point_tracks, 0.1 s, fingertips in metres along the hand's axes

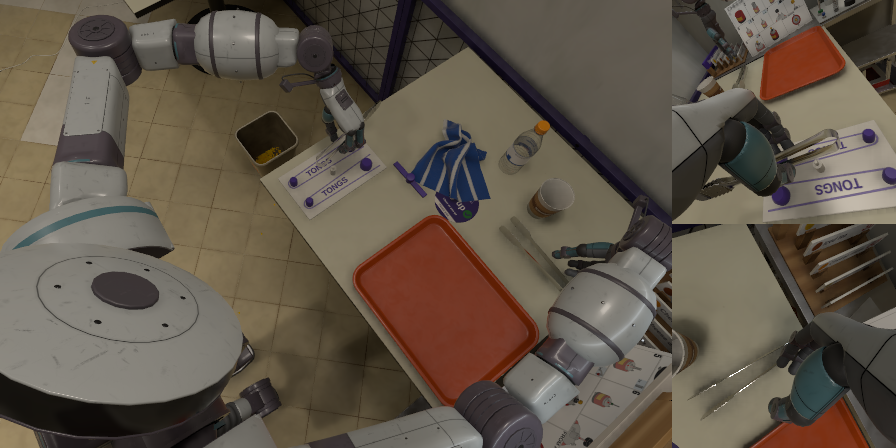R 558 90 1052, -56 5 83, 72 52 45, 46, tips 21 25 153, 34 91 155, 9 92 154. L 11 -218 1146, -8 39 92, -77 -61 20, 16, tips 22 -40 151, 33 -76 154, 9 -76 153. Base. Camera 1884, 3 -33 -94
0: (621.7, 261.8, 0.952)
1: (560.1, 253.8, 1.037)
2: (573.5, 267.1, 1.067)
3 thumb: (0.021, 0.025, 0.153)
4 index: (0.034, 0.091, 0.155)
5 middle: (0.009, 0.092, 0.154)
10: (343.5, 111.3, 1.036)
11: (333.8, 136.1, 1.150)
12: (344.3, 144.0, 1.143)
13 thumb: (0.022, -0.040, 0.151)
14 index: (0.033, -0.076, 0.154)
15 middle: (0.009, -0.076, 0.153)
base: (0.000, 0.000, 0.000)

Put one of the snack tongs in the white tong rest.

0: (621.7, 261.7, 0.952)
1: (560.1, 253.8, 1.037)
2: (573.5, 267.1, 1.067)
4 index: (0.034, 0.092, 0.155)
10: (323.5, 117.6, 1.031)
11: (317.2, 142.9, 1.143)
12: (322.5, 148.4, 1.138)
13 thumb: (0.024, -0.062, 0.143)
14 index: (0.031, -0.063, 0.149)
15 middle: (0.008, -0.065, 0.148)
